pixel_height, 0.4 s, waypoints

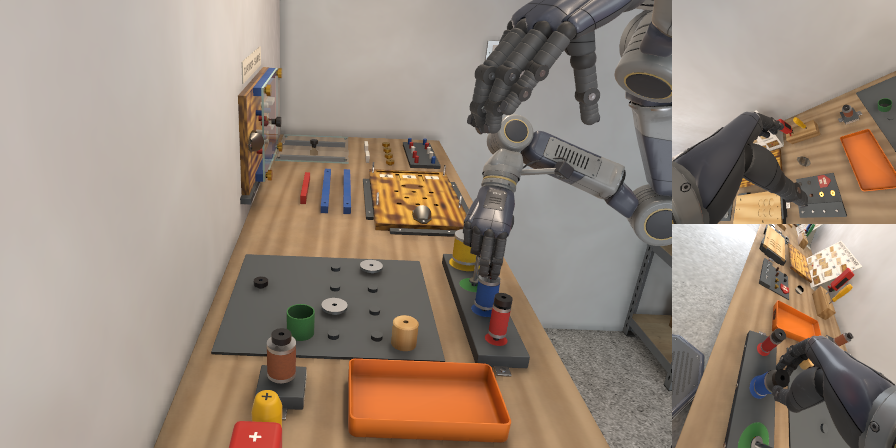R 293 467 876, 0 100 0, -38 0 -92, 20, tips 14 29 124, 24 65 125, 6 64 125, -10 43 56, -22 42 51. L 194 115 525, 0 100 0, 97 0 24, 96, tips 15 12 123, 21 -106 124, 4 -106 125, -13 -107 122, -28 -104 102. Base. Camera 574, 1 41 91, 100 -4 0

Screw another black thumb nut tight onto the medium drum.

R491267105501573500485t501513496i499493498m500494498r500500500l500500500 L536113459 B500500500
